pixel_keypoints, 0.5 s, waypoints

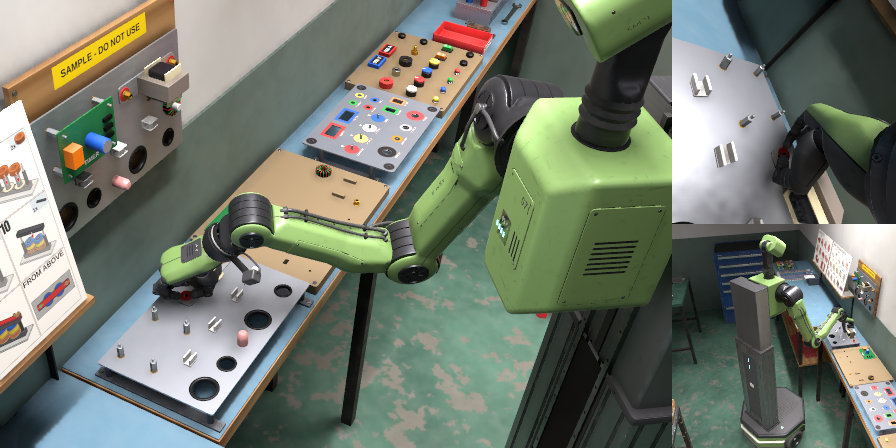R -256 124 1376, -12 58 81, -98 3 -17, 6, tips 18 32 106, 18 61 108, 7 45 64, -10 43 58. Base. Camera 1011, 8 -77 -63

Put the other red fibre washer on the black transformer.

R347550503355607502344608503t500502499i501495498m500500500r500500500 B500500501
